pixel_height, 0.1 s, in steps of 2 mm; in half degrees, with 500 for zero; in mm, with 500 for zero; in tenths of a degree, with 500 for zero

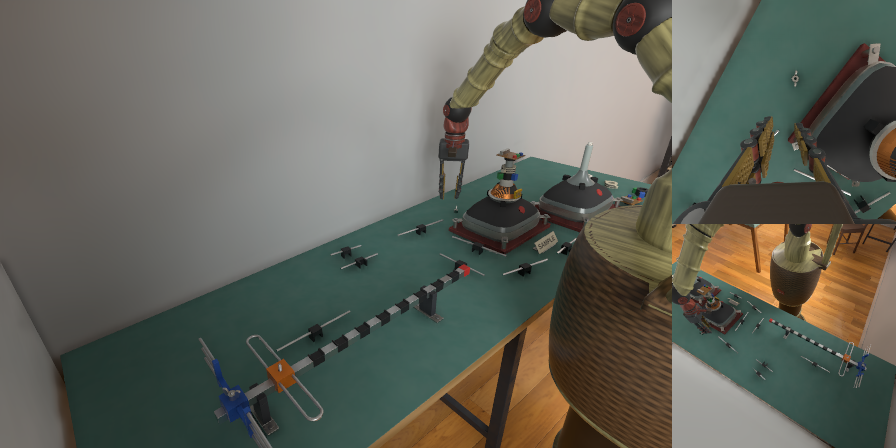R 360 557 1258, 0 100 0, 96 0 -27, 34. Base. Camera 1432, -2 47 88, 100 5 0

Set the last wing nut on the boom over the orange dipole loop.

R453194423501506501500 B500500500
